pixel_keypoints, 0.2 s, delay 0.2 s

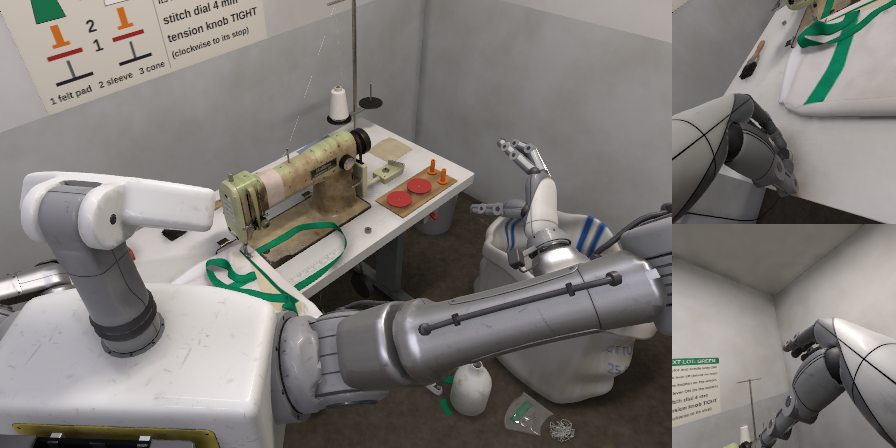R 272 -82 886, -53 -36 77, 42 -90 -13, 104, tips 9 -10 133, 25 112 135, 6 113 135, -11 113 131. L -523 257 1255, 5 74 67, -18 66 -73, 7, tips 17 -34 122, 18 -67 123, 7 -48 70, -11 -46 62. Base. Camera 1776, -4 -75 -66

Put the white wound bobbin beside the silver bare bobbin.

R710462500t500500500i500500500m500500500r500500500 L276609505288664502296648507t500501500i500499500m500500501r500500500 B500500500
